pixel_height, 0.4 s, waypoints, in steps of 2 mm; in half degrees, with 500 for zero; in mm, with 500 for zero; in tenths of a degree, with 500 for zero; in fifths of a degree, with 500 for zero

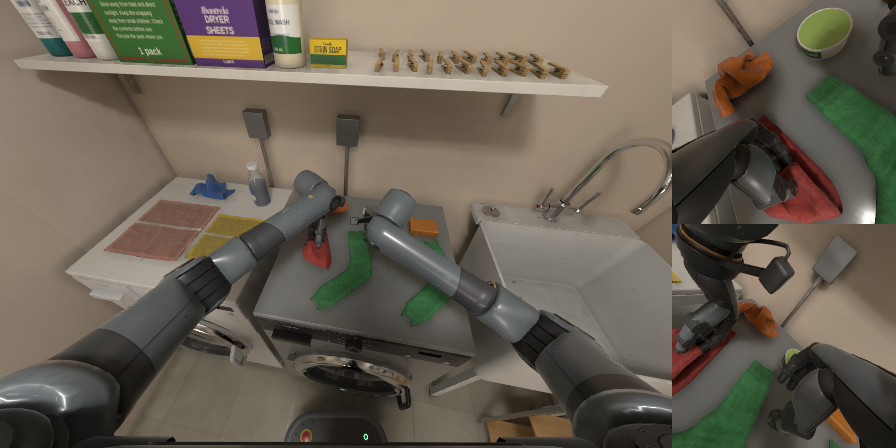R 109 520 468, -1 100 0, -2 0 100, 37, tips 16 20 123, 26 74 125, 6 74 125, -15 74 121. L -55 585 485, -2 84 -54, -3 -54 -84, 20, tips 17 -28 124, 25 -65 125, 6 -65 125, -14 -65 121. Base. Head 0 46. Camera 1478, 0 72 70, 100 0 0

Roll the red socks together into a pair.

R370232479t500500500i500499500m500499500r500500500 L319237450513500499511t500505500i501494500m500495500r500495500 B500500500
